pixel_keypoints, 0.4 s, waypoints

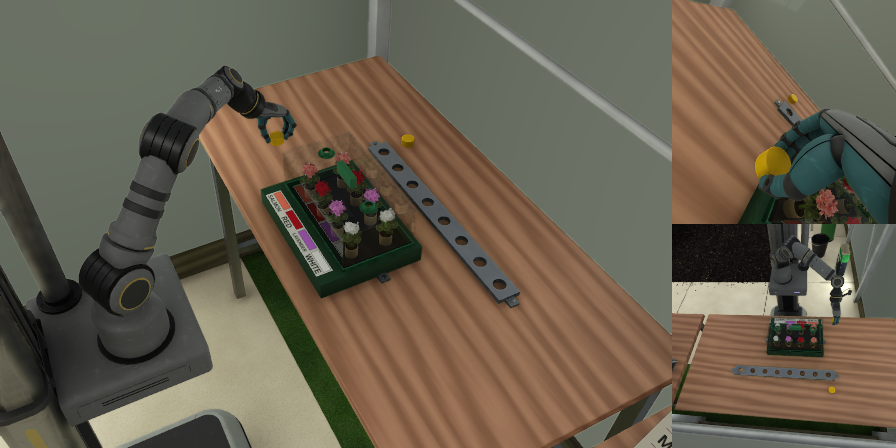R -142 -212 1598, 4 70 72, 90 -34 28, 29, tips 13 17 104, 18 58 105, 4 58 105. Base. Camera 1116, -1 -71 -70

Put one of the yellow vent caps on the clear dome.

R475299448471369452485362450t501510498i500493498m499497499
